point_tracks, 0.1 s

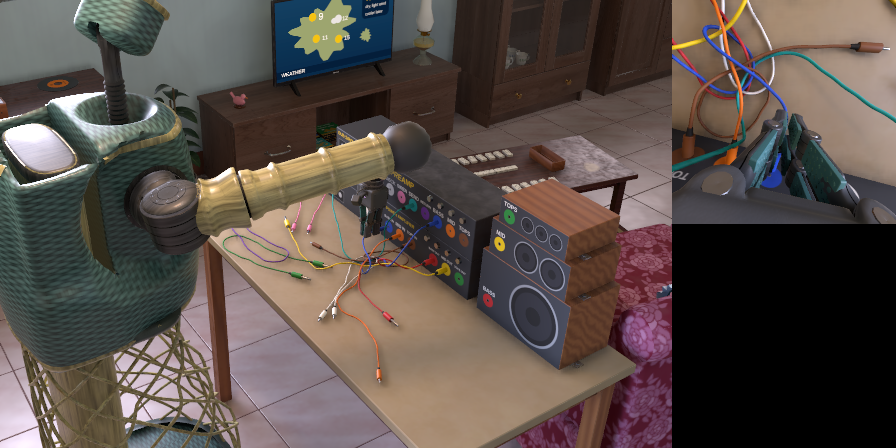R 99 16 2467, -3 87 50, -55 -43 72, 6. Base. Camera 1350, 1 -86 -52
0: (371.0, 192.0, 2.407)
1: (371.6, 230.4, 2.458)
2: (366.4, 226.5, 2.476)
base: (0.000, 0.000, 0.000)

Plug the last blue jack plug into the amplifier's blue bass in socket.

0: (372.2, 191.9, 2.409)
1: (372.2, 229.7, 2.462)
2: (368.2, 226.7, 2.476)
